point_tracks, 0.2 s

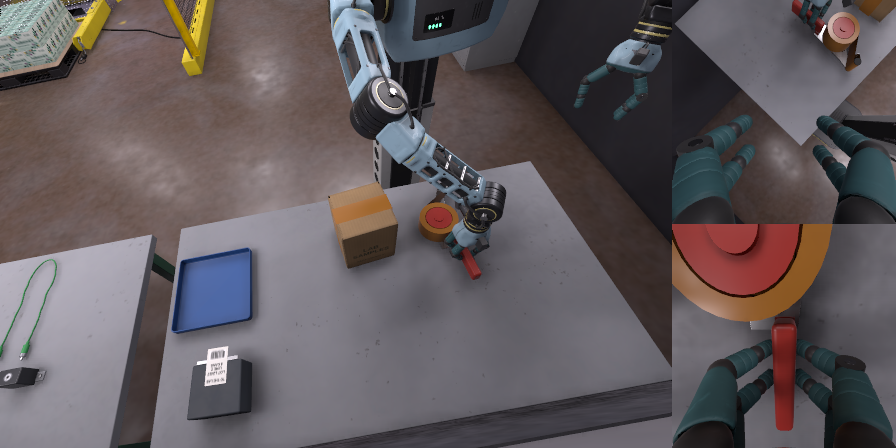R 350 70 832, 11 53 84, 97 -26 3, 15, tips 18 -15 131, 19 16 130, -19 16 130, -19 -15 130. L 617 -275 705, -13 75 65, -79 -48 39, 66, tips 19 41 131, 19 -41 131, -19 -41 131, -19 41 131. Base. Camera 817, -11 -52 -85
0: (473.5, 225.8, 0.731)
1: (455.6, 250.1, 0.831)
2: (467.6, 246.8, 0.832)
3: (0.018, -0.015, 0.131)
4: (0.019, 0.016, 0.130)
5: (-0.019, 0.016, 0.130)
6: (-0.019, -0.015, 0.130)
10: (639.2, 47.7, 0.626)
11: (578.6, 99.8, 0.721)
12: (620.1, 111.6, 0.688)
13: (0.019, 0.041, 0.131)
14: (0.019, -0.041, 0.131)
15: (-0.019, -0.041, 0.131)
16: (-0.019, 0.041, 0.131)
base: (0.000, 0.000, 0.000)

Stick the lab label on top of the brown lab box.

0: (473.0, 226.0, 0.730)
1: (457.9, 249.3, 0.831)
2: (464.8, 247.4, 0.832)
3: (0.018, 0.004, 0.123)
4: (0.020, -0.016, 0.112)
5: (-0.018, -0.014, 0.114)
6: (-0.018, 0.016, 0.112)
10: (639.2, 47.7, 0.626)
11: (578.6, 99.8, 0.721)
12: (620.2, 111.7, 0.688)
13: (0.019, 0.042, 0.131)
